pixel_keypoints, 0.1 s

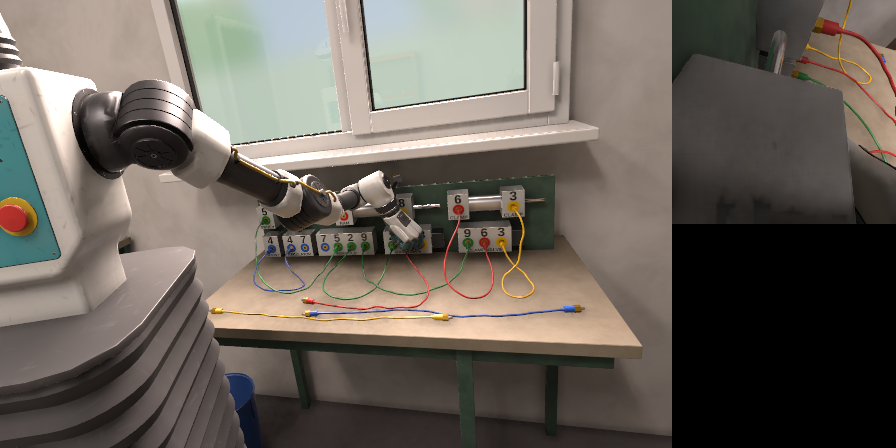R 207 74 1152, 1 76 65, 84 35 -42, 0, tips 10 39 104, 18 60 108, 7 45 63, -10 43 56, -22 42 51. Base. Camera 478, -14 -95 -29

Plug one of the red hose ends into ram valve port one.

R574488502565531504571535505t511523482i507471479m500500500r500500500l500500500 B500500500
